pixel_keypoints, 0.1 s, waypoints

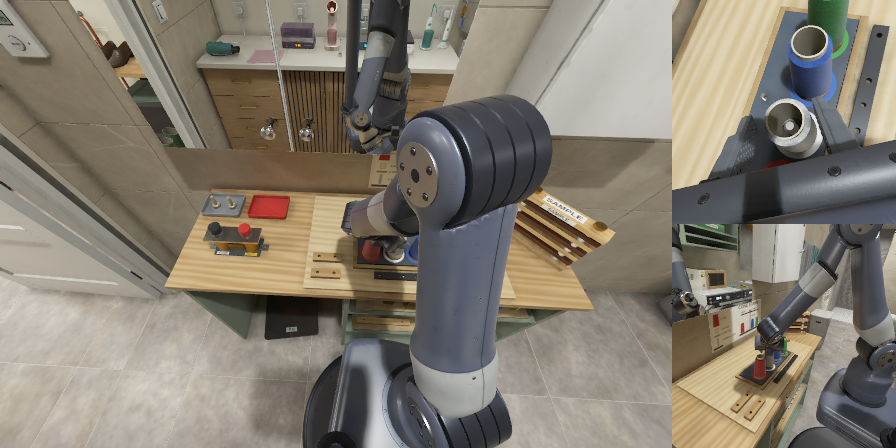R 182 38 724, 59 22 78, 46 70 -54, 54. Base. Camera 718, 0 -60 -80

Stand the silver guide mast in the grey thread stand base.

R553492477562493480578520478 B500500500
